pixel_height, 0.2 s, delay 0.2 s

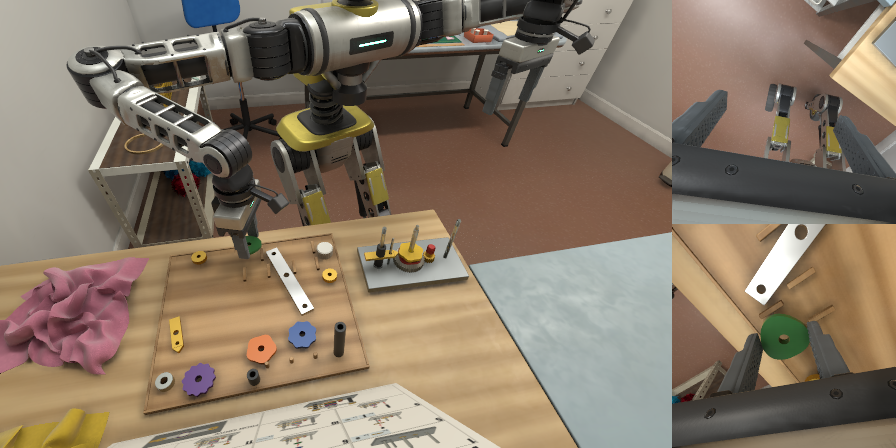R -164 514 459, 0 100 0, -14 0 -99, 47. L 370 315 692, 0 100 0, -84 0 -55, 110. Base. Camera 571, 2 71 71, 100 -2 0

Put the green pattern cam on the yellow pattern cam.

R301222118500486501490 L507100256
